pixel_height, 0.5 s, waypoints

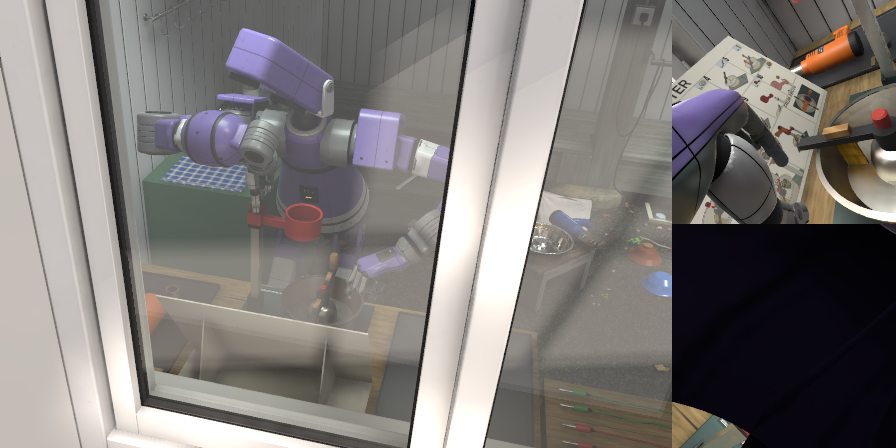R -144 769 1366, -1 100 0, -3 0 100, 44, tips 15 17 125, 24 77 126, 7 76 126, -10 40 66. L 101 929 1238, -24 97 -7, 92 25 29, 23, tips 15 -20 124, 15 -73 125, 7 -44 74, -10 -40 66. Base. Camera 1087, 2 51 86, 100 -5 0

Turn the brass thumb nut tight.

R256200319501432501496t500502500i500498500m500499500r500500501 L361295159500500500501t500500500i500499500m500500500r500500500 B500500500
